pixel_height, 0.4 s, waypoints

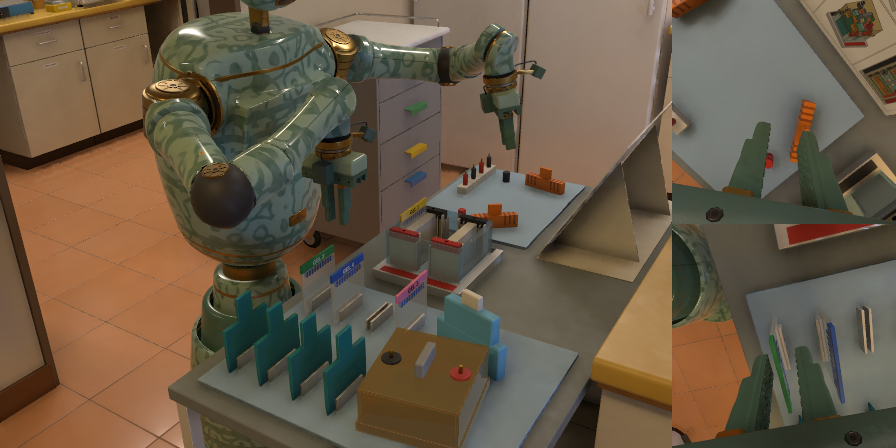R -23 555 1195, 1 100 0, 82 -1 -57, 20. L 348 535 1495, 18 98 0, 2 0 -100, 24. Base. Camera 725, -2 43 90, 100 5 0

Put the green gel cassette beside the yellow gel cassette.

R314239139500500501500 L508140190500500500500 B500500500
